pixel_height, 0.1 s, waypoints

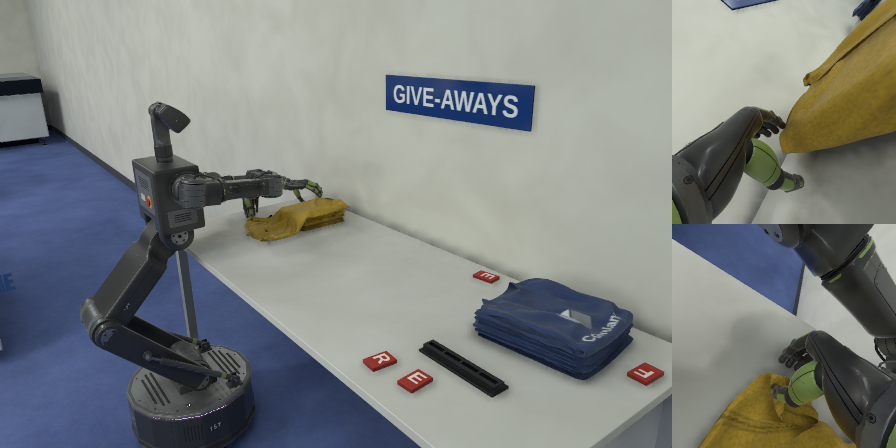R -422 803 2386, 3 100 -7, -40 8 91, 34, tips 15 22 124, 21 71 125, 4 72 126, -13 72 122, -27 74 110. L -139 775 2519, 63 77 -2, -72 60 35, 80, tips 15 1 124, 21 -95 125, 4 -94 125, -13 -95 122, -28 -96 107. Base. Camera 828, -1 34 94, 100 3 0

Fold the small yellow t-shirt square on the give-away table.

R249217016500500500501t500500500i500500500m500500500r500500500l500500500 L316199055500500499503t500501500i500500500m500498500r500498500l500499499 B500500500
